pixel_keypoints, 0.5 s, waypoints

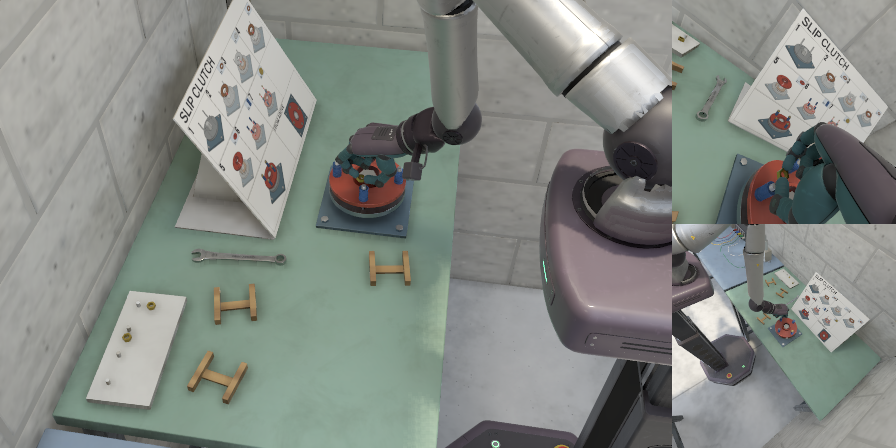R 43 -79 1315, -17 57 80, -90 -41 11, 3, tips 18 34 106, 18 59 107, 7 44 69, -10 41 61, -21 40 55. Base. Camera 1875, 0 -69 -73

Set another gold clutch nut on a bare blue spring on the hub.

R568333539568412529560408531t500502499i500498499m500500500r500500500l501500501 B500500500
